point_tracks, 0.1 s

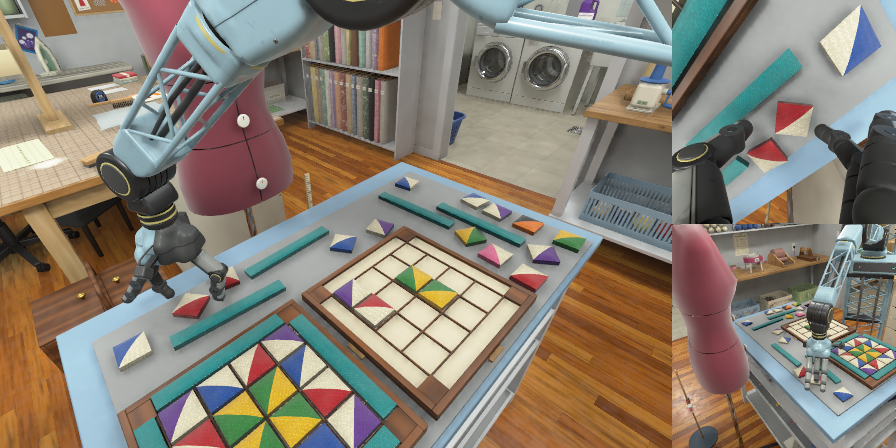R -294 136 696, 6 81 58, -99 -1 12, 85, tips 0 -55 176, 30 119 162, 0 53 178, -30 124 157. Base. Camera 563, -5 -81 -58
0: (171.0, 244.2, 0.626)
1: (215.3, 290.7, 0.689)
2: (166.8, 288.8, 0.702)
3: (0.000, -0.055, 0.176)
4: (0.030, 0.119, 0.162)
5: (0.000, 0.053, 0.178)
6: (-0.030, 0.124, 0.157)
base: (0.000, 0.000, 0.000)

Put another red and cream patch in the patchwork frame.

0: (165.4, 247.1, 0.630)
1: (209.3, 294.0, 0.692)
2: (161.8, 290.2, 0.707)
4: (0.030, 0.124, 0.157)
5: (0.000, 0.054, 0.178)
6: (-0.030, 0.125, 0.157)
